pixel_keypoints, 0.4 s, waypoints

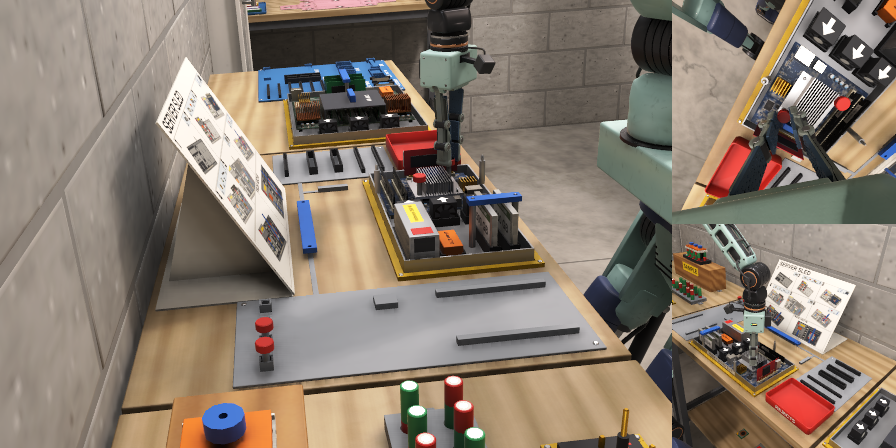R 200 -128 1363, 6 92 39, -60 34 -72, 20. Base. Camera 511, -6 -92 -40

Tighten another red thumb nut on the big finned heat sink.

R610291500615387497605394504
